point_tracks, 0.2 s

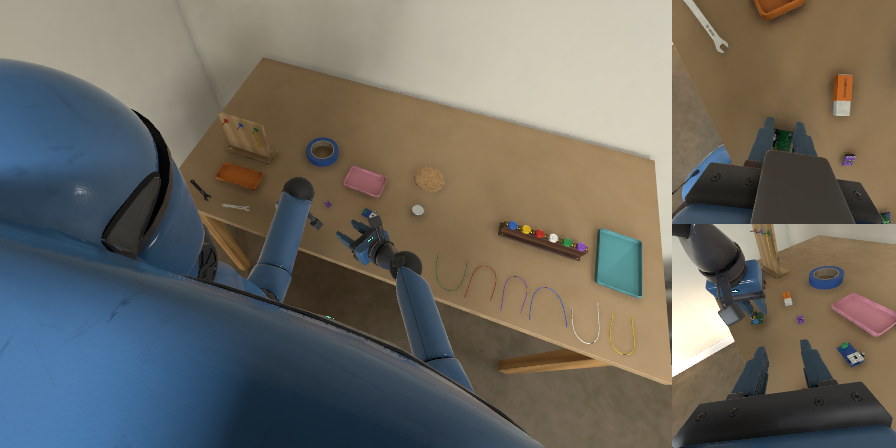R 35 20 905, -56 -36 75, 76 -58 29, 46. L -139 -43 1003, -21 16 96, 82 -51 27, 29. Camera 904, 0 -46 -89
0: (375.3, 247.6, 0.815)
1: (338.6, 236.8, 0.895)
2: (356.0, 223.2, 0.914)
10: (293.9, 200.6, 0.887)
11: (297.1, 205.5, 1.010)
12: (283.7, 213.2, 0.997)

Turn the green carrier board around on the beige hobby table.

0: (375.3, 247.7, 0.815)
1: (338.6, 236.9, 0.895)
2: (356.0, 223.3, 0.914)
10: (294.7, 199.1, 0.877)
11: (295.2, 208.6, 0.995)
12: (289.1, 210.7, 0.990)
